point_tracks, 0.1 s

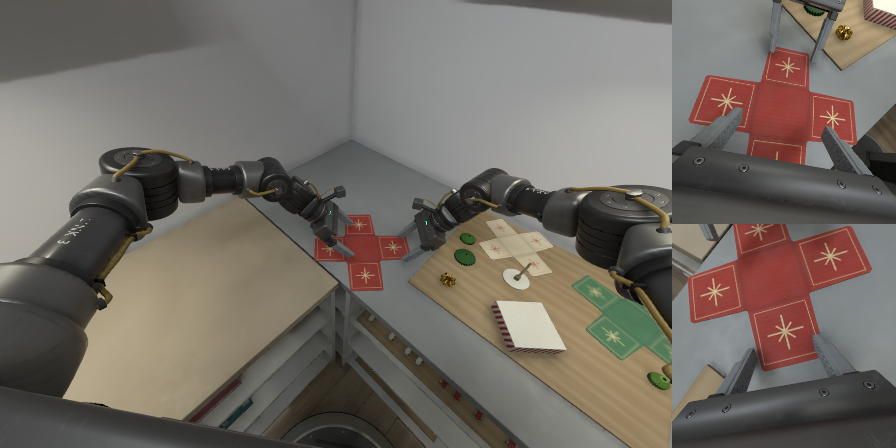R 206 66 768, -56 55 62, 2 -74 68, 78. L 37 38 742, 66 53 53, -3 73 -69, 110. Base. Camera 1419, 0 -69 -73
0: (435.5, 222.9, 0.694)
1: (406.1, 258.3, 0.735)
2: (400.9, 232.5, 0.801)
10: (318.9, 213.5, 0.679)
11: (347.8, 254.0, 0.698)
12: (347.5, 219.9, 0.787)
base: (0.000, 0.000, 0.000)

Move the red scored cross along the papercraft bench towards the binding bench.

0: (434.2, 223.4, 0.697)
1: (405.2, 258.9, 0.736)
2: (399.9, 233.5, 0.804)
10: (318.2, 213.8, 0.679)
11: (347.2, 254.2, 0.699)
12: (346.8, 220.1, 0.788)
